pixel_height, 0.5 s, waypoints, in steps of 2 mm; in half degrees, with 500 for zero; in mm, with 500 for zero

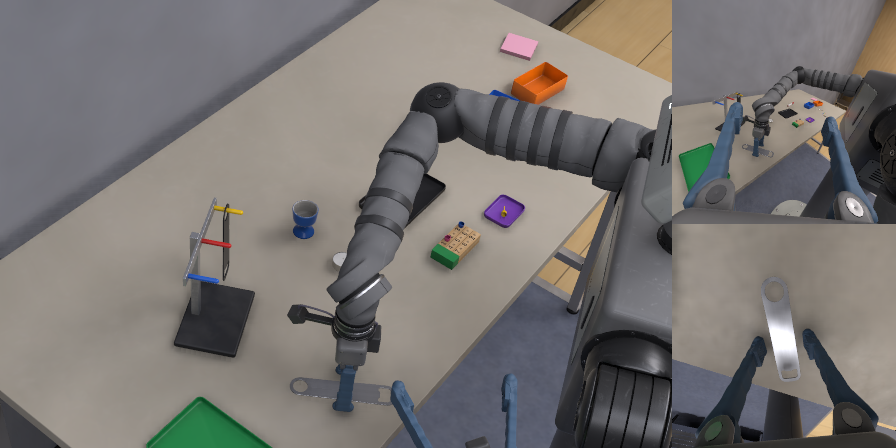R 134 1417 1032, 0 100 0, 7 0 100, 59. L 232 1025 746, -11 7 99, 99 -3 11, 124. Camera 2233, 6 71 71, 100 -8 0

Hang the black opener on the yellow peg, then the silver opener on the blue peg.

R344386406500500500471 L453390604
